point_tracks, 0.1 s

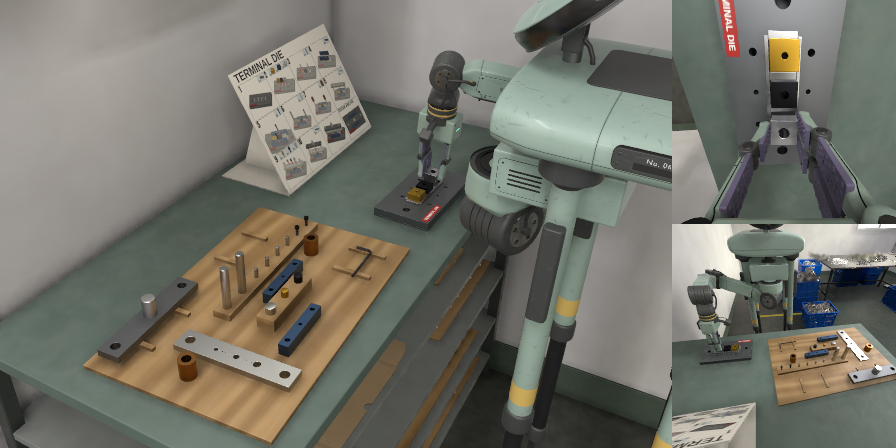R 222 -126 1664, -4 77 63, -85 -35 38, 30. Base. Camera 1707, 1 -84 -54
0: (439.0, 122.8, 1.588)
1: (442.3, 171.5, 1.654)
2: (422.6, 164.5, 1.673)
base: (0.000, 0.000, 0.000)

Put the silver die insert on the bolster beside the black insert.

0: (438.8, 124.7, 1.590)
1: (439.7, 172.5, 1.659)
2: (424.7, 167.1, 1.673)
